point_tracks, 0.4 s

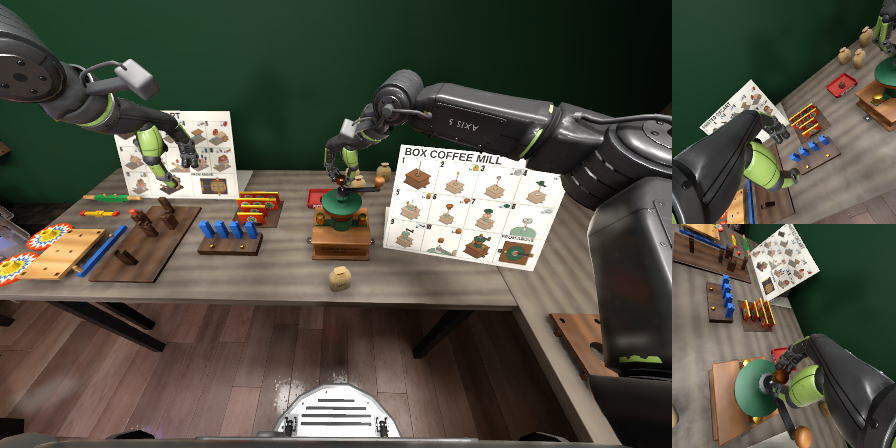R 14 -111 543, 0 69 73, -73 -50 47, 17, tips 14 31 124, 24 62 125, 6 64 125, -10 43 56, -22 42 50. L -290 -99 416, 0 68 73, -2 73 -68, 48, tips 15 -15 124, 24 -78 125, 7 -78 125, -10 -40 66, -21 -39 60. Base. Head 0 47. Camera 557, 0 -69 -73
0: (341.6, 127.9, 0.456)
1: (346.4, 180.3, 0.535)
2: (335.0, 174.2, 0.552)
3: (0.014, 0.031, 0.124)
4: (0.024, 0.062, 0.125)
5: (0.006, 0.064, 0.125)
6: (-0.010, 0.043, 0.056)
7: (-0.022, 0.042, 0.050)
10: (138.0, 99.6, 0.329)
11: (169.5, 180.7, 0.393)
12: (187.8, 159.8, 0.440)
13: (0.015, -0.015, 0.124)
14: (0.024, -0.078, 0.125)
15: (0.007, -0.078, 0.125)
16: (-0.010, -0.040, 0.066)
17: (-0.021, -0.039, 0.060)
base: (0.000, 0.000, 0.000)
head: (0.004, 0.813)

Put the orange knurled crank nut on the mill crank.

0: (341.6, 132.2, 0.462)
1: (343.9, 182.1, 0.544)
2: (337.3, 178.4, 0.554)
3: (0.015, 0.040, 0.121)
4: (0.023, 0.059, 0.124)
5: (0.006, 0.058, 0.122)
7: (-0.021, 0.041, 0.051)
10: (138.0, 99.6, 0.329)
11: (169.5, 180.7, 0.393)
12: (187.9, 159.8, 0.440)
15: (0.007, -0.078, 0.126)
16: (-0.010, -0.040, 0.065)
